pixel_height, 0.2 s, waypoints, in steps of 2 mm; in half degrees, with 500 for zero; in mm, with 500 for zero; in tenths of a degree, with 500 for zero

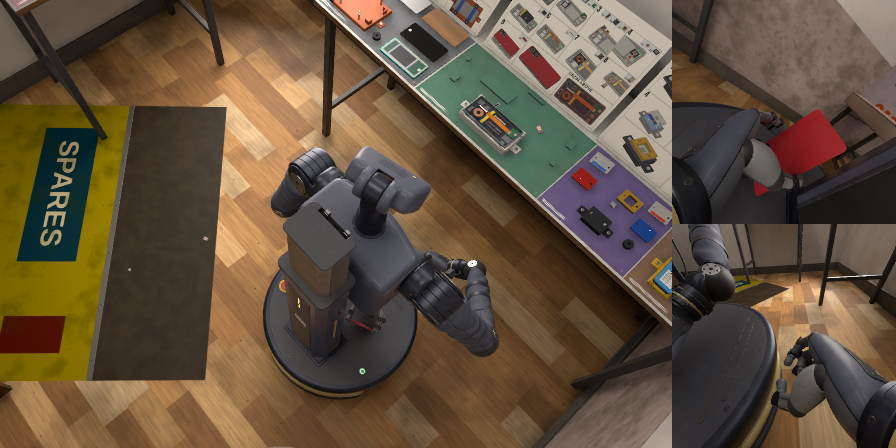R 347 1882 639, -59 77 -26, -44 -4 90, 11, tips 18 28 107, 18 65 108, 7 43 75, -10 40 66, -21 39 59. L 154 1824 445, -41 28 -87, -90 -1 43, 74, tips 15 -2 125, 24 -90 125, 6 -92 125, -10 -43 56, -22 -42 51. Base. Camera 2164, 3 92 40, 100 -4 0

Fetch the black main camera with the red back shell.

Rt500500501i500500500m500500500r499500500l500500500 L362320170501502499485t501490501i499506500m500502500r500500500l501501501 B500500500
